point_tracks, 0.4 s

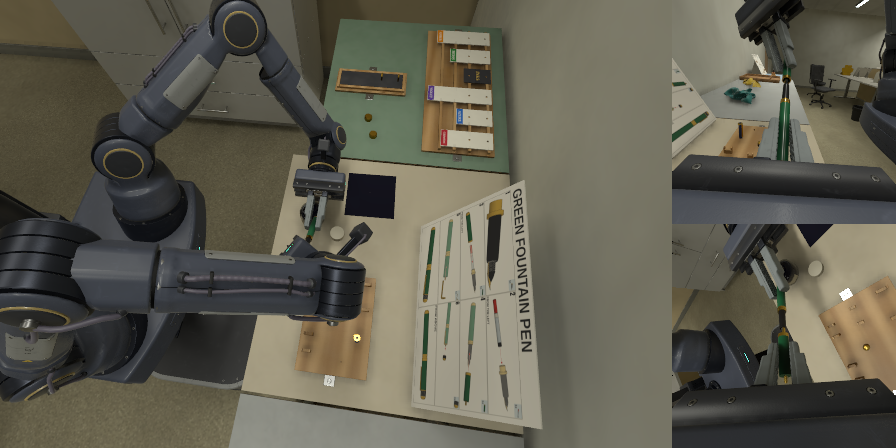R -60 64 698, -28 -8 96, 73 63 26, 13. L -49 0 802, -13 90 -41, -99 -11 9, 13. Base. Camera 895, -4 -41 -91
0: (317.8, 270.4, 0.583)
1: (296.1, 252.0, 0.694)
2: (309.4, 262.8, 0.702)
10: (320.6, 174.8, 0.851)
11: (304.7, 222.0, 0.804)
12: (319.7, 223.6, 0.801)
base: (0.000, 0.000, 0.000)

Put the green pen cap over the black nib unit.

0: (319.3, 264.3, 0.595)
1: (298.7, 247.9, 0.707)
2: (310.0, 257.1, 0.714)
10: (320.6, 174.9, 0.851)
11: (305.7, 222.1, 0.803)
12: (318.7, 223.5, 0.801)
